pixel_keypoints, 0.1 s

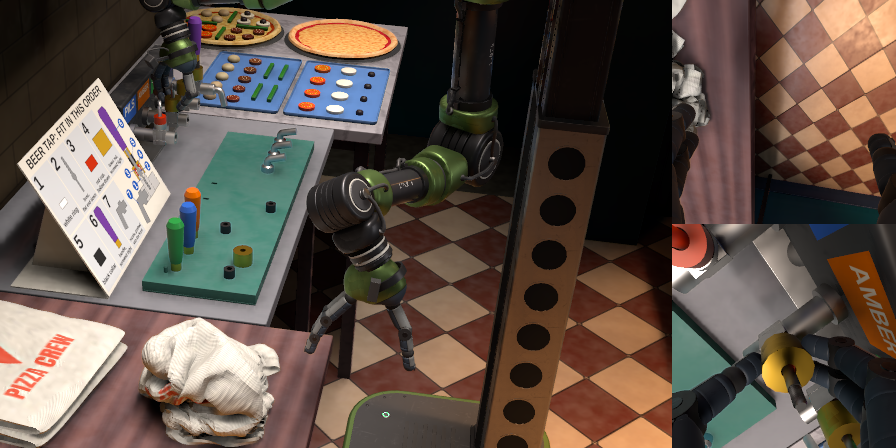R -360 -273 2179, -19 79 58, -77 -49 42, 27, tips 0 -23 144, 12 21 146, -12 22 146. L 37 190 1469, -18 92 35, 98 20 -4, 126, tips 0 75 145, 12 -74 147, -12 -74 147. Base. Camera 994, 6 -87 -50

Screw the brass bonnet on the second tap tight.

R338244497339321499336309500t500529487i500478492m500476491 L539580500 B500500500
